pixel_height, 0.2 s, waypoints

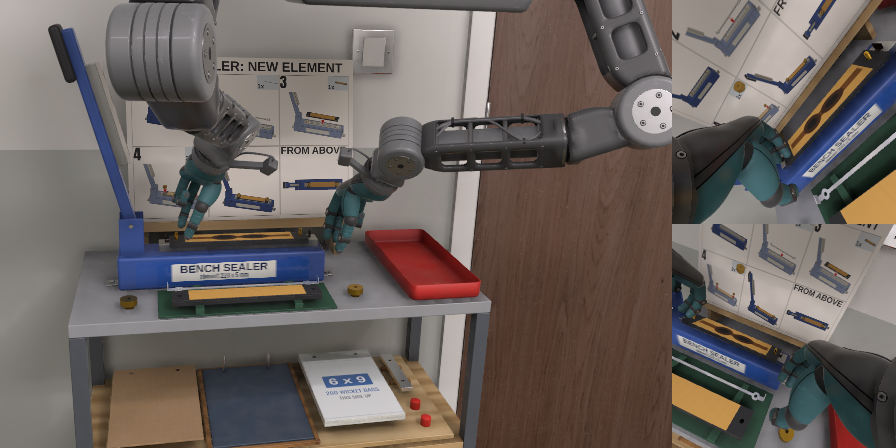R 17 402 1217, -27 96 -3, -23 -4 97, 38, tips 15 20 124, 24 74 125, 6 74 125, -10 41 66. L -230 386 1204, -35 93 -9, 23 -1 -97, 39, tips 15 -20 124, 24 -74 125, 6 -74 125, -10 -40 66. Base. Camera 504, 1 29 96, 100 -4 0

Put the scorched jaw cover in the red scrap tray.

R334236106500500501501t500499500i500500500m500501500r500500499 L191222122500500501501t500501501m500500500r500500499 B500500500
